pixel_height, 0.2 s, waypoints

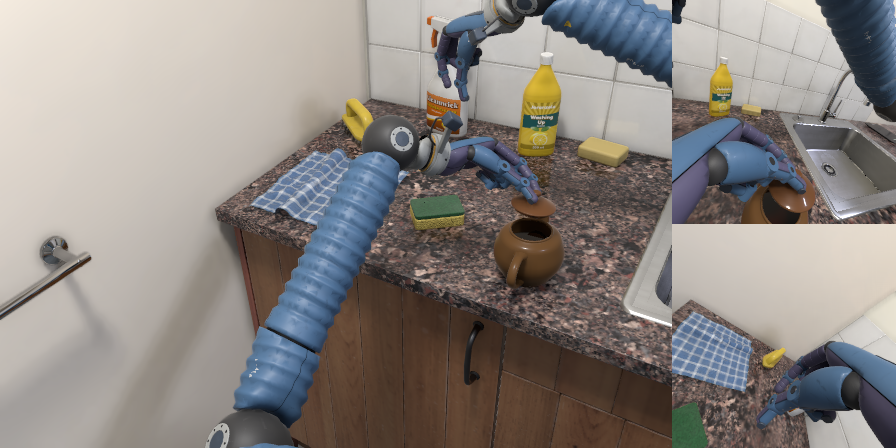R 181 443 1044, -9 98 14, -55 -17 82, 14, tips 17 20 145, 15 65 142, 6 34 81, -9 31 70. L 264 539 837, 74 50 -45, -52 0 -85, 0, tips 16 -32 144, 15 -58 142, 6 -37 75, -9 -36 58. Camera 702, -4 57 82, 100 7 0

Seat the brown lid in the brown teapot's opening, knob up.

R456086259t499497499i500501500m500500501r500500500 L529194160500500499500t499490499i501510496m500500497r500500500
